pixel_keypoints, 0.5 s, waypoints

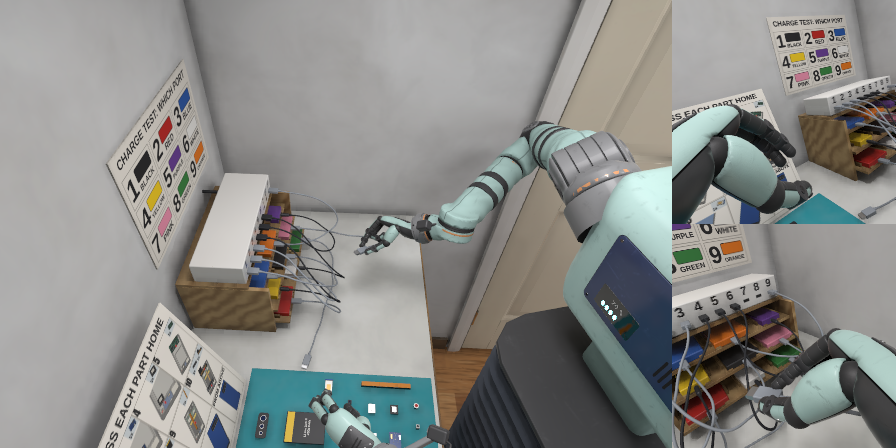R 68 51 936, -73 67 14, -46 -63 62, 4, tips 15 27 105, 13 50 106, 6 37 54. L 2 282 660, -17 -1 99, 84 52 15, 26, tips 13 -20 104, 18 -58 105, 4 -58 105. Base. Camera 875, 0 -70 -71

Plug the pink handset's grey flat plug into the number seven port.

R555452492512499516511491513t501509498i501492498m500501499 L516826499514776500487754499t500501500i500500500m500499501 B500501500
